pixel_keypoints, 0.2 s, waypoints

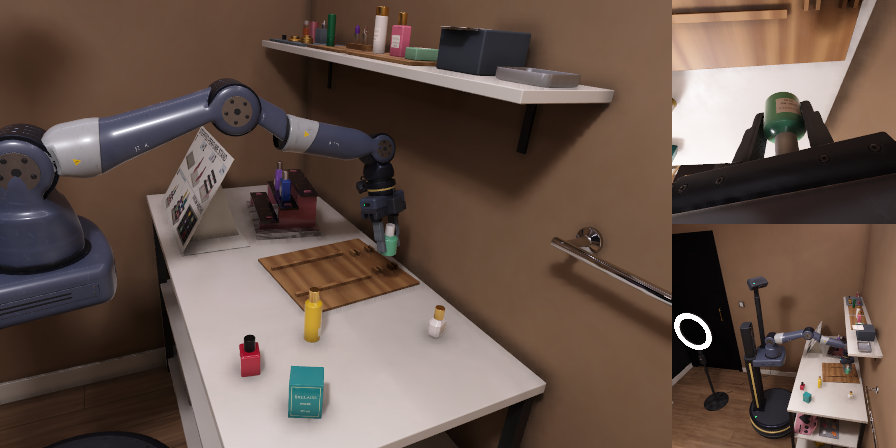R 124 48 1085, 15 97 19, 69 -24 68, 41. Base. Camera 605, 7 -92 -40

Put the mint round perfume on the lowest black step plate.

R545454499544533503558525496 B508538499
